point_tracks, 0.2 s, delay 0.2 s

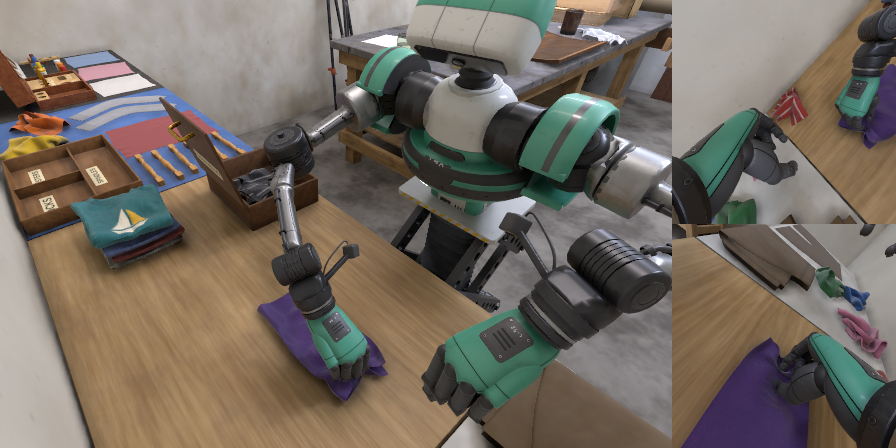R 26 253 682, 5 74 67, 65 49 -58, 6, tips 15 31 124, 16 62 125, 7 43 73, -10 41 65, -22 39 59. L 140 196 455, -9 75 66, 93 -17 32, 20, tips 15 -23 125, 15 -71 126, 6 -44 74, -10 -40 66, -21 -39 60. Base. Camera 641, 0 -78 -63
0: (347.4, 325.9, 0.601)
1: (344.3, 357.7, 0.690)
2: (354.0, 368.0, 0.674)
3: (0.015, 0.031, 0.124)
4: (0.016, 0.062, 0.125)
5: (0.007, 0.043, 0.073)
6: (-0.010, 0.041, 0.065)
7: (-0.022, 0.039, 0.059)
10: (485.7, 329.7, 0.376)
11: (464.4, 380.5, 0.461)
12: (437.0, 390.8, 0.449)
13: (0.015, -0.023, 0.125)
14: (0.015, -0.071, 0.126)
15: (0.006, -0.044, 0.074)
16: (-0.010, -0.040, 0.066)
17: (-0.021, -0.039, 0.060)
base: (0.000, 0.000, 0.000)

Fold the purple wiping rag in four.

0: (346.9, 327.8, 0.605)
1: (344.9, 360.1, 0.692)
2: (352.3, 367.9, 0.680)
3: (0.018, 0.058, 0.114)
4: (0.020, 0.037, 0.115)
5: (0.007, 0.043, 0.068)
6: (-0.010, 0.040, 0.060)
7: (-0.020, 0.039, 0.055)
10: (485.3, 330.7, 0.376)
11: (464.1, 381.2, 0.461)
12: (436.6, 391.5, 0.448)
13: (0.015, -0.022, 0.125)
16: (-0.010, -0.040, 0.065)
